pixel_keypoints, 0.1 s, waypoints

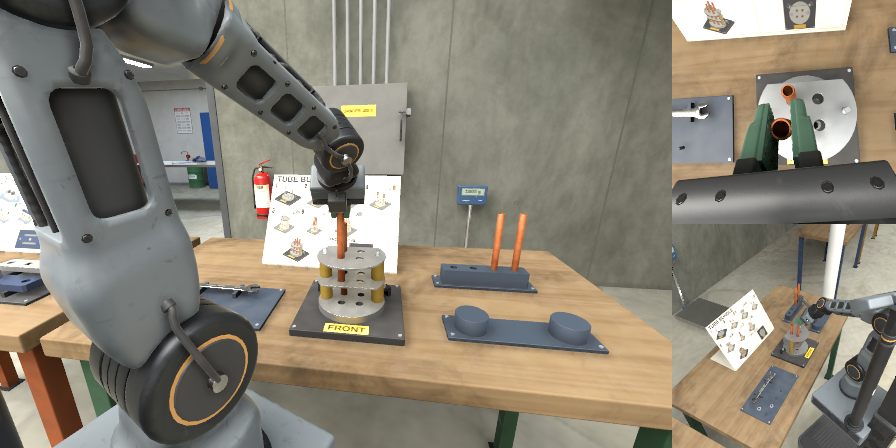R 9 -34 620, 6 48 87, 100 0 -7, 15. Base. Camera 392, -1 -96 -28

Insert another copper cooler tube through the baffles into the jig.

R500429507499483505508483507 B500500500
